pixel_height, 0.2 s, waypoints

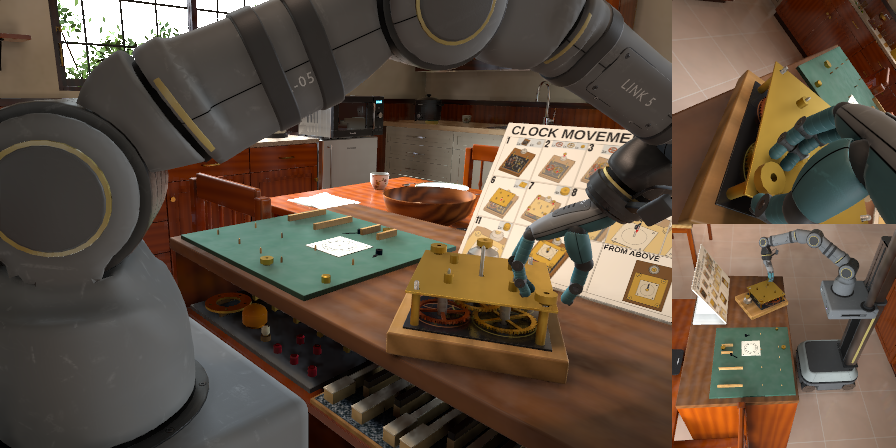R 248 219 533, 1 100 2, -79 0 61, 31, tips 12 18 104, 20 61 106, 6 61 105. Base. Camera 323, 0 26 97, 100 -1 0

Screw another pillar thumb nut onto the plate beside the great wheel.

R545294099500496500500t500500500i500500500m500500500 B500500500
